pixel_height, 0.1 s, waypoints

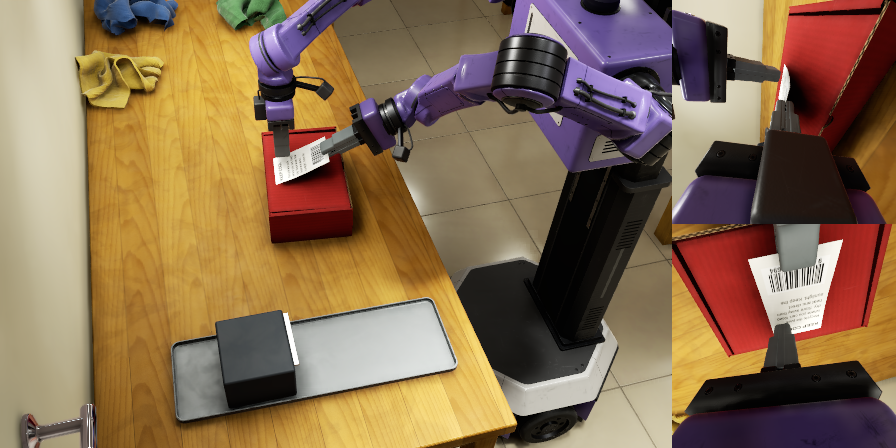R -105 918 1063, 1 99 -12, 13 -12 -98, 0. L -16 905 1051, -88 46 -11, 46 89 5, 0. Base. Camera 1028, 0 73 69, 100 0 0

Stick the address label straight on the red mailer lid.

R282163092506500500500 L329154106500498500499 B500500500
